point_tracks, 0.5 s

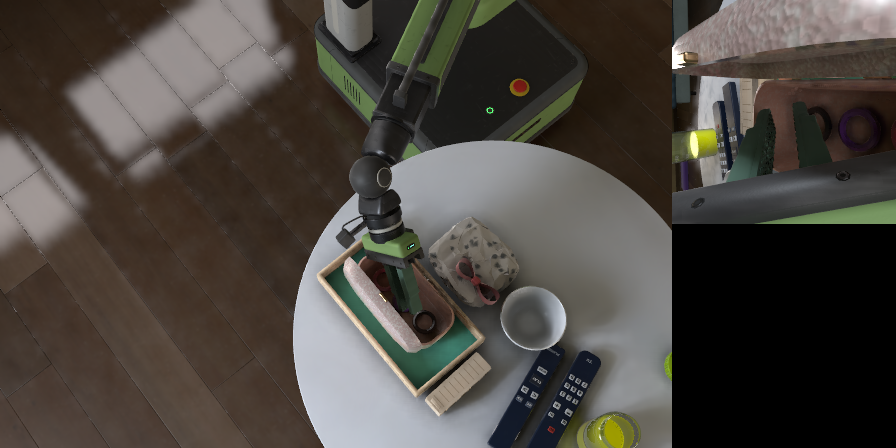R 134 147 1550, 29 89 34, -58 -12 81, 20. Camera 1616, -5 -32 -95
0: (390.8, 245.5, 1.509)
1: (415.5, 305.6, 1.534)
2: (401.5, 301.3, 1.566)

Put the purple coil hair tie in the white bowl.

0: (412.5, 255.7, 1.514)
1: (426.7, 311.6, 1.566)
2: (405.3, 311.6, 1.572)
